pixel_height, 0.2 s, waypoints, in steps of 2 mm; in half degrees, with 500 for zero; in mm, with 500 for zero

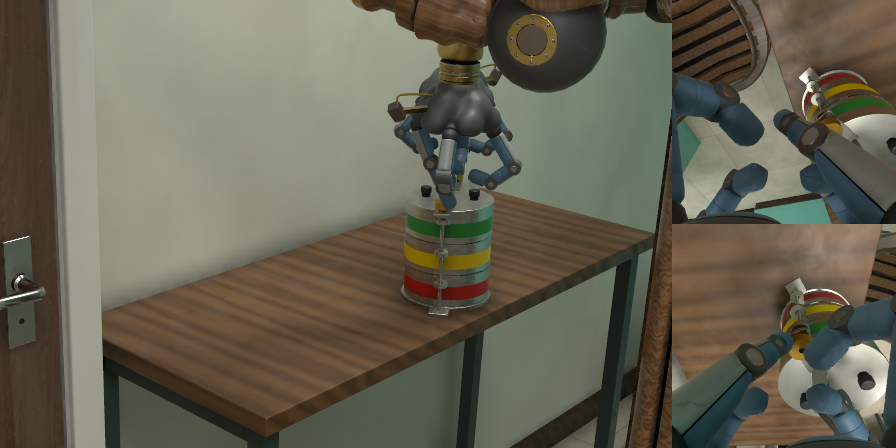R 218 510 1879, -1 100 0, 3 0 -100, 16, tips 0 -1 180, 34 0 132, 7 34 132, -34 0 132. L 193 493 1629, 0 100 0, -97 0 24, 15, tips 0 0 179, 34 0 132, 0 -35 133, -35 0 132. Camera 711, 1 32 95, 100 -4 0

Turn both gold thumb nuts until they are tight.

R448166100500549499499t500501499i500500500m494501500r500500500 L449198109500471500499t500500499i500501500m501500500r500500500
